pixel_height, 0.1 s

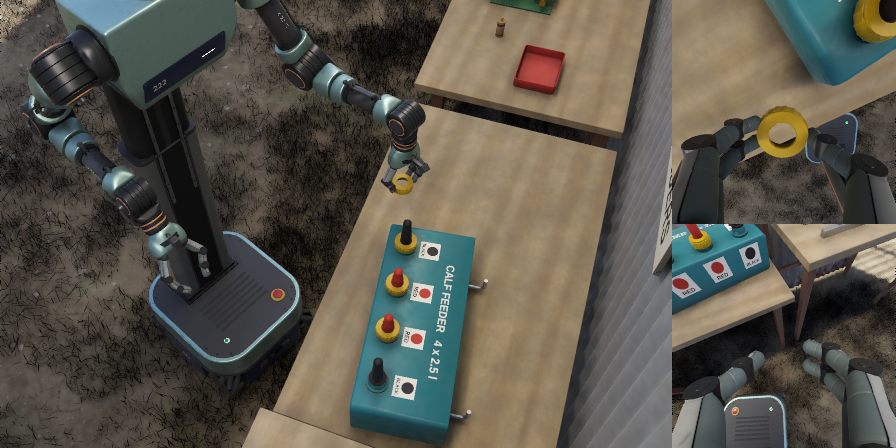R -369 1454 896, 46 77 -45, -69 0 -72, 42, tips 0 -31 146, 12 29 147, -12 29 147. L 131 1495 1209, 0 100 1, -79 1 -62, 46, tips 0 31 145, 12 -32 146, -12 -32 146. Base. Camera 1685, -2 81 58, 100 3 0

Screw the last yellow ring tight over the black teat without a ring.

R193278231500500500500t500500500i500500500m500501500 L404180231500464500485t500473491i500521495m500520495
